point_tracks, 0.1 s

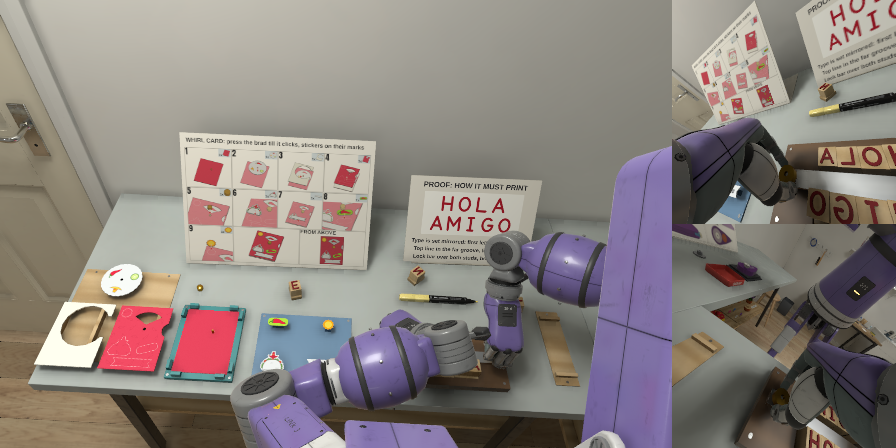R 318 257 935, -5 67 74, -2 74 -68, 11, tips 15 28 124, 16 66 125, 7 44 73, -10 41 65. L 126 245 934, -4 66 75, 53 65 -55, 12, tips 15 -27 124, 16 -64 125, 6 -43 73, -10 -40 65. Base. Camera 894, 5 -67 -74
0: (515.2, 321.0, 0.847)
1: (493.4, 345.3, 0.946)
2: (496.7, 359.9, 0.925)
3: (0.015, 0.028, 0.124)
4: (0.016, 0.066, 0.125)
5: (0.007, 0.044, 0.073)
6: (-0.010, 0.041, 0.065)
10: (408.2, 315.5, 0.844)
11: (403.7, 353.3, 0.925)
12: (394.0, 340.4, 0.942)
13: (0.015, -0.027, 0.124)
14: (0.016, -0.064, 0.125)
15: (0.006, -0.043, 0.073)
16: (-0.010, -0.040, 0.065)
base: (0.000, 0.000, 0.000)

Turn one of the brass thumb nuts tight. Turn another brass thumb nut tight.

0: (515.3, 321.0, 0.847)
1: (494.4, 347.5, 0.942)
2: (496.2, 356.8, 0.929)
3: (0.017, 0.047, 0.118)
4: (0.018, 0.048, 0.119)
5: (0.007, 0.043, 0.071)
6: (-0.010, 0.041, 0.063)
10: (408.7, 315.4, 0.845)
11: (401.8, 351.0, 0.928)
12: (396.0, 342.8, 0.940)
13: (0.016, -0.045, 0.118)
14: (0.018, -0.048, 0.119)
15: (0.006, -0.043, 0.071)
16: (-0.010, -0.040, 0.063)
